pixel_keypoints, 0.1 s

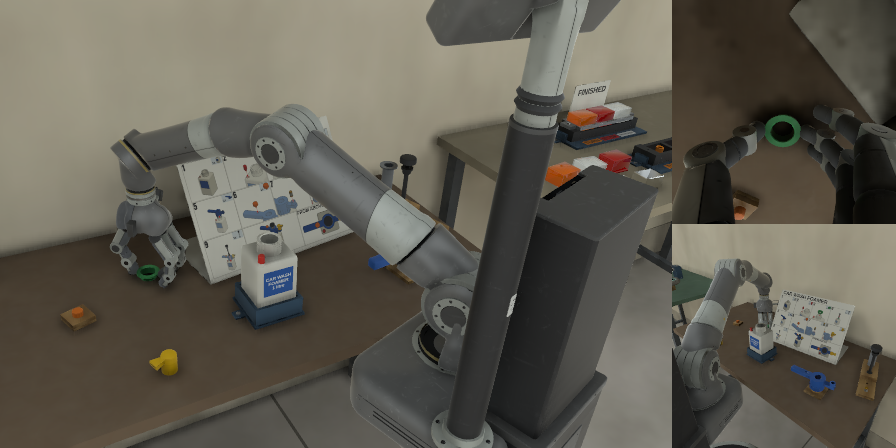R -417 97 1505, -6 85 52, 98 14 -12, 45, tips 0 -37 176, 30 47 178, 0 31 178, -30 47 178. Base. Camera 911, 6 -85 -52

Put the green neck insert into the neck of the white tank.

R307487493301554493323559494t500506499i500500500m500491497r500500500 B500500500
